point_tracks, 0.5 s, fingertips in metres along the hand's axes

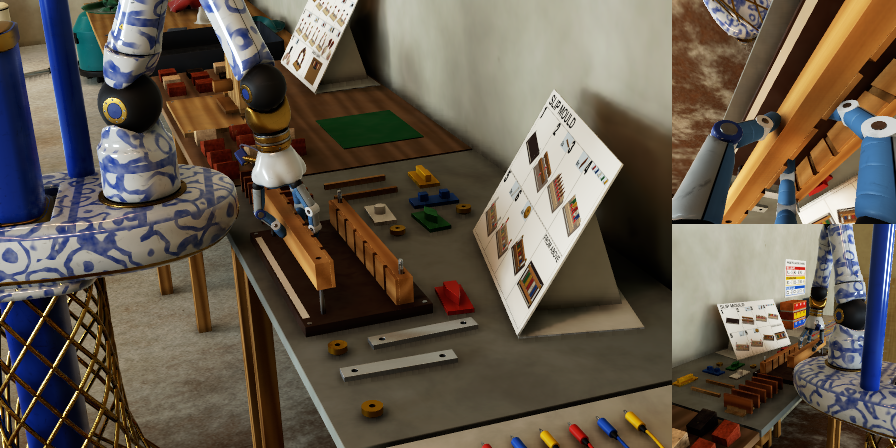R -80 6 1831, 15 89 43, 95 -25 19, 58, tips 0 -12 147, 39 29 147, -41 29 147. Base. Camera 1638, -7 -93 -37
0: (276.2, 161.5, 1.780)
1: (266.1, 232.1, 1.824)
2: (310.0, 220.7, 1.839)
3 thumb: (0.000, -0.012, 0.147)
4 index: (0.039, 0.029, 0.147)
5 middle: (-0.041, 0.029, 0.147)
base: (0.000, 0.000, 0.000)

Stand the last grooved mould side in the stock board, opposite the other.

0: (276.1, 163.6, 1.780)
1: (270.4, 233.0, 1.825)
2: (305.8, 223.7, 1.838)
3 thumb: (0.000, 0.000, 0.141)
4 index: (0.039, 0.022, 0.147)
5 middle: (-0.039, 0.022, 0.147)
base: (0.000, 0.000, 0.001)
